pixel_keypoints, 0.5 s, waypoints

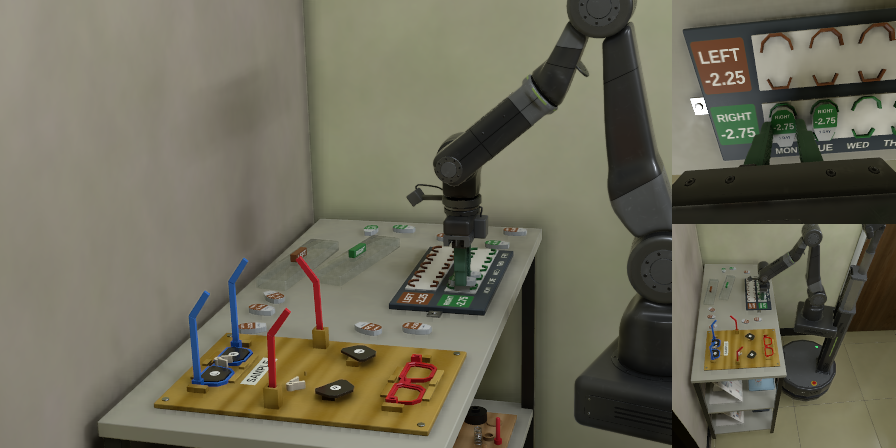R 230 94 2035, 4 96 29, 29 -29 91, 27. Base. Camera 720, -4 -96 -29

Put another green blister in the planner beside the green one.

R624486501621589498628572504 B500500500
